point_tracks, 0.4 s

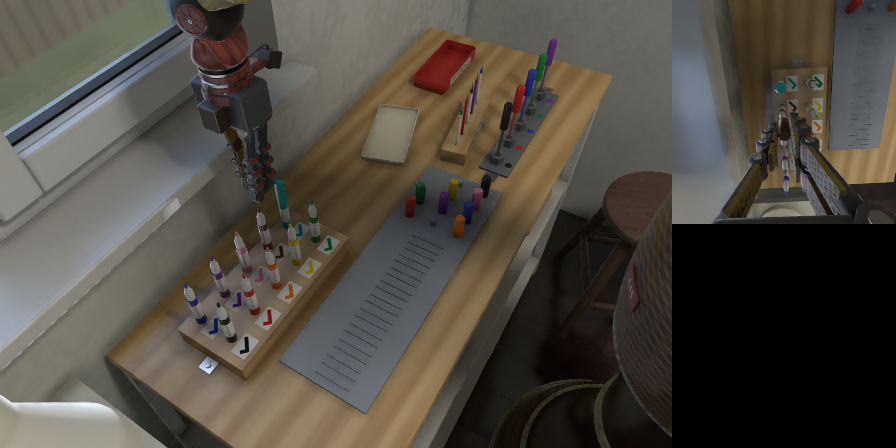R -123 -65 809, 7 65 75, 83 38 -41, 14. Camera 755, -6 -65 -76
0: (236.2, 115.2, 0.718)
1: (244.4, 175.6, 0.816)
2: (262.0, 183.5, 0.802)

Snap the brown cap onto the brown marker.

0: (233.7, 116.8, 0.718)
1: (245.0, 178.8, 0.813)
2: (255.2, 183.5, 0.805)
